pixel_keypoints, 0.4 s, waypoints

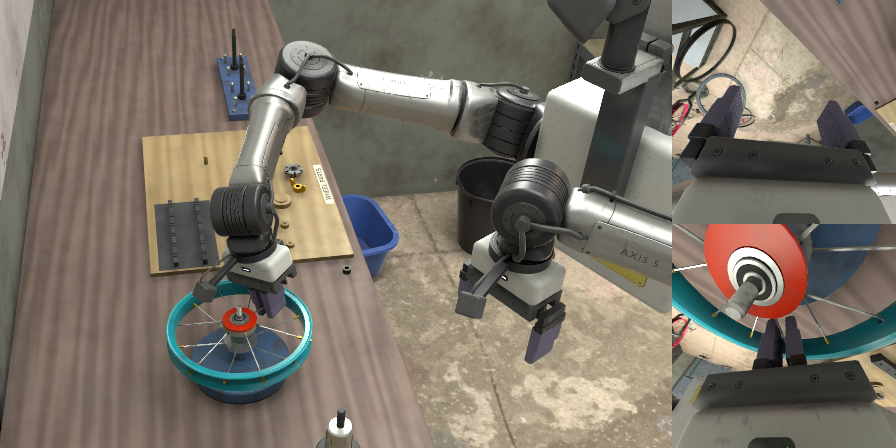R -100 122 1332, 20 82 54, -81 -17 55, 8. L 198 116 1018, -5 80 60, -64 -48 60, 94. Base. Camera 1830, 5 -80 -60

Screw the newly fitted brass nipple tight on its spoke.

R461574471441631503429604495 L684526500 B500500500
